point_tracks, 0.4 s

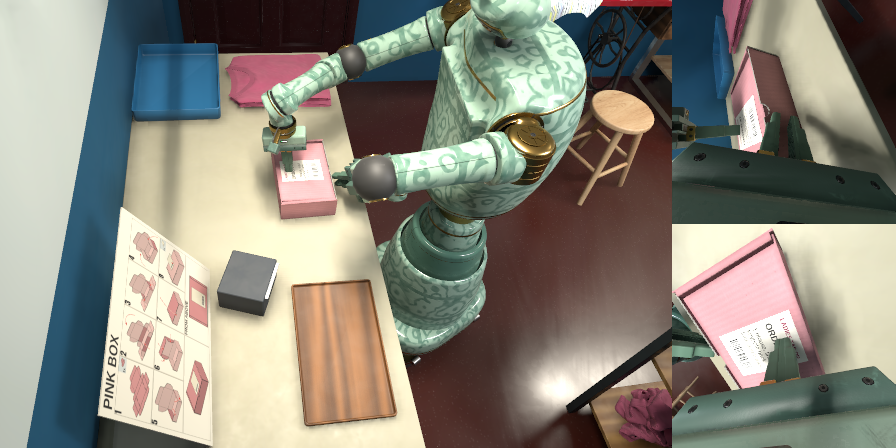R -130 -157 1426, 4 67 74, -100 4 2, 0. L 6 -125 1454, -68 -12 73, 37 80 47, 12. Base. Camera 1123, 10 -60 -79
0: (282.7, 130.4, 1.337)
1: (291.3, 165.4, 1.426)
2: (284.0, 165.7, 1.426)
10: (368.1, 180.7, 1.367)
11: (339.1, 183.0, 1.462)
12: (334.9, 173.3, 1.447)
base: (0.000, 0.000, 0.000)

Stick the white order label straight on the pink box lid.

0: (290.7, 130.7, 1.342)
1: (298.7, 165.5, 1.431)
2: (291.5, 165.8, 1.431)
10: (367.7, 180.5, 1.368)
11: (338.7, 182.9, 1.462)
12: (334.5, 173.2, 1.447)
